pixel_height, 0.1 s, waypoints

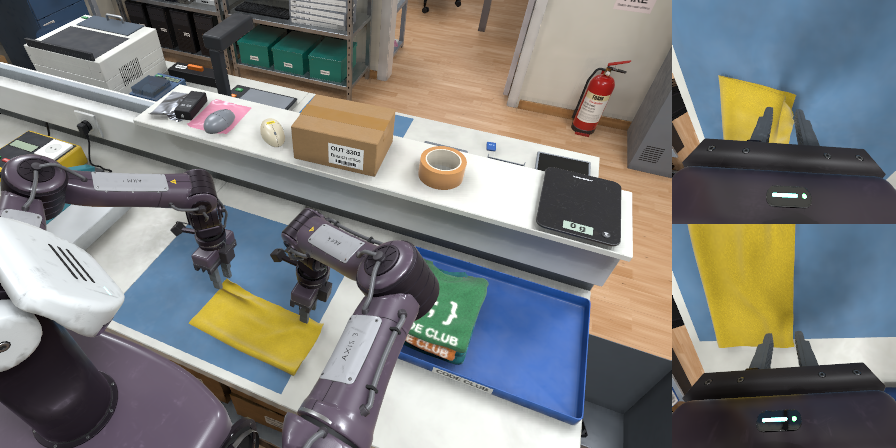R -74 919 610, -11 99 -4, 38 8 92, 31. L -292 920 709, 3 99 -11, 38 9 92, 31. Base. Camera 975, -1 72 70, 100 1 0

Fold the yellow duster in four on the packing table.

R305312066502496497500 L222276063504491501500 B500500500
